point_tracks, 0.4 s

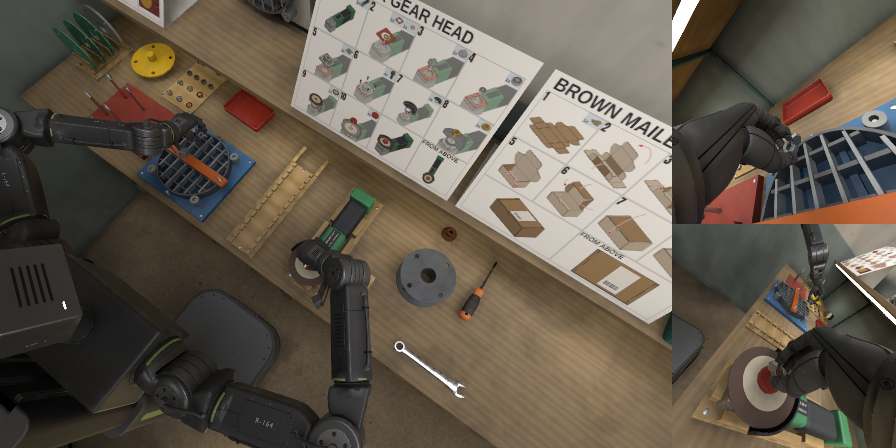R -66 94 893, -7 29 95, -71 -69 16, 10, tips 13 27 104, 20 48 105, 5 51 105, -8 35 48, -18 34 44. L -407 -267 1073, 8 16 98, -38 92 -12, 10, tips 12 -28 104, 21 -51 106, 5 -50 105, -9 -36 47, -18 -35 43. Base. Camera 1013, 2 -34 -94
0: (308.5, 250.1, 0.778)
1: (312.7, 264.9, 0.890)
2: (304.2, 256.4, 0.895)
3: (0.013, 0.027, 0.104)
4: (0.020, 0.048, 0.105)
5: (0.005, 0.051, 0.105)
6: (-0.008, 0.035, 0.048)
7: (-0.018, 0.034, 0.044)
10: (178.8, 115.4, 0.955)
11: (196.9, 138.2, 1.071)
12: (201.2, 129.3, 1.074)
13: (0.012, -0.028, 0.104)
14: (0.021, -0.051, 0.106)
15: (0.005, -0.050, 0.105)
16: (-0.009, -0.036, 0.047)
17: (-0.018, -0.035, 0.043)
base: (0.000, 0.000, 0.000)

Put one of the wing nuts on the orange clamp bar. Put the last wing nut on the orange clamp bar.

0: (271.7, 219.6, 0.811)
1: (276.7, 232.6, 0.927)
2: (272.5, 226.3, 0.929)
3: (0.014, 0.038, 0.101)
4: (0.019, 0.043, 0.104)
5: (0.005, 0.046, 0.103)
10: (129.9, 119.8, 0.941)
11: (157.8, 137.1, 1.059)
12: (161.2, 131.3, 1.059)
13: (0.014, -0.039, 0.101)
14: (0.019, -0.041, 0.103)
15: (0.005, -0.047, 0.103)
17: (-0.018, -0.034, 0.044)
